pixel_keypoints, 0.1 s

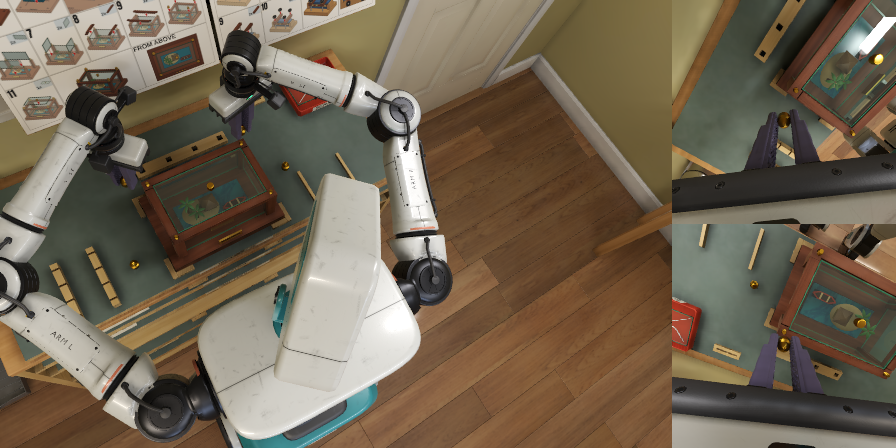R -211 -211 1146, -17 35 92, -67 64 -36, 19. L -435 -90 1060, -17 35 92, 96 27 8, 19. Base. Camera 1237, 17 -35 -92

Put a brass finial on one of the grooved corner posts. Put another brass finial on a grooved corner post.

R405311500408354497402361503 L294378511311423510301418511 B500500500
